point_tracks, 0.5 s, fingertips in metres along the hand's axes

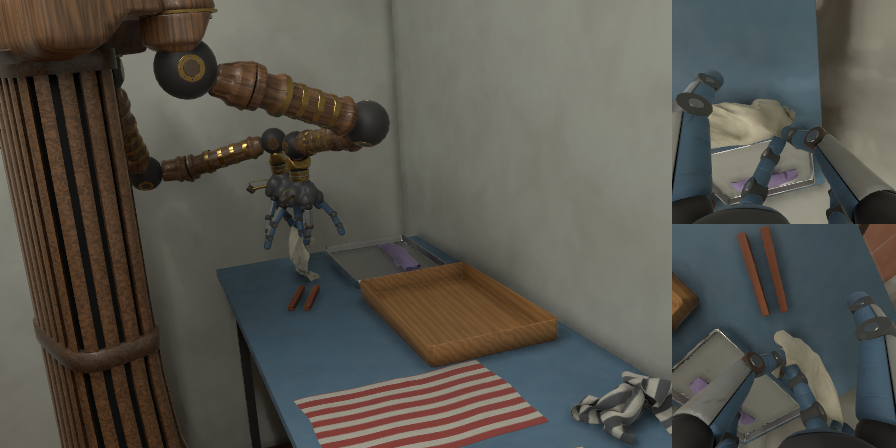R -93 43 2071, 8 96 26, -38 -21 90, 0, tips 0 -9 181, 119 0 176, 0 10 181, -118 0 176. L -139 -5 2256, 20 90 38, -76 -11 65, 0, tips 0 8 179, 115 0 177, -1 -10 181, -129 0 171. Base. Camera 725, -8 -96 -26
0: (300.6, 198.4, 2.040)
1: (305.4, 237.9, 2.062)
2: (303.1, 236.4, 2.080)
3 thumb: (0.000, -0.009, 0.181)
4 index: (0.119, 0.000, 0.176)
5 middle: (0.000, 0.010, 0.181)
6 ring: (-0.118, 0.000, 0.176)
10: (284.4, 187.8, 2.210)
11: (290.5, 221.2, 2.262)
12: (294.9, 221.8, 2.249)
13 thumb: (0.000, 0.008, 0.179)
14 index: (0.115, 0.000, 0.177)
15 middle: (-0.001, -0.010, 0.181)
16 ring: (-0.129, 0.000, 0.171)
base: (0.000, 0.000, 0.000)

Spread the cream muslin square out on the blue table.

0: (288.6, 210.2, 2.040)
1: (293.6, 249.5, 2.062)
2: (291.4, 247.9, 2.080)
3 thumb: (0.000, 0.002, 0.175)
4 index: (0.118, 0.000, 0.176)
5 middle: (0.000, -0.002, 0.174)
6 ring: (-0.118, 0.000, 0.175)
10: (275.1, 197.9, 2.213)
11: (279.8, 232.0, 2.260)
12: (284.1, 232.7, 2.247)
13 thumb: (0.000, -0.007, 0.170)
14 index: (0.116, 0.000, 0.177)
15 middle: (0.000, 0.013, 0.167)
16 ring: (-0.130, 0.000, 0.171)
